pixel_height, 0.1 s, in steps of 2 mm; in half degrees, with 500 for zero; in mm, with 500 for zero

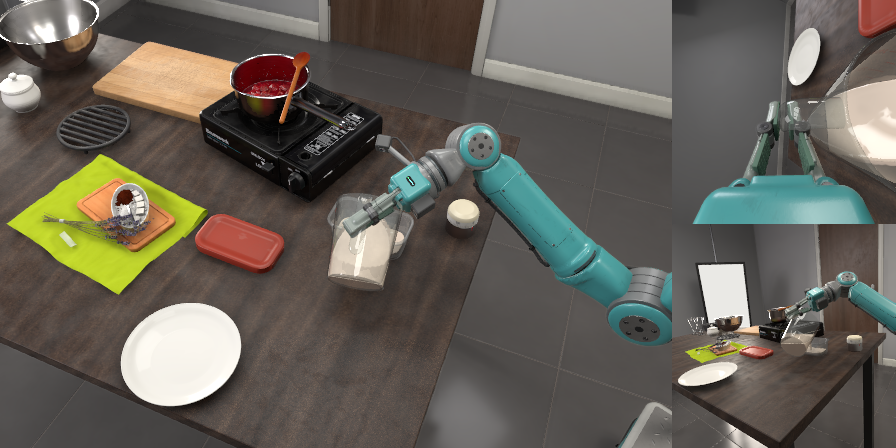R 29 708 661, -83 34 -44, 11 87 47, 9. Camera 1704, 0 73 68, 100 0 0

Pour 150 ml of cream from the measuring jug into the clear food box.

R353223499499500500491
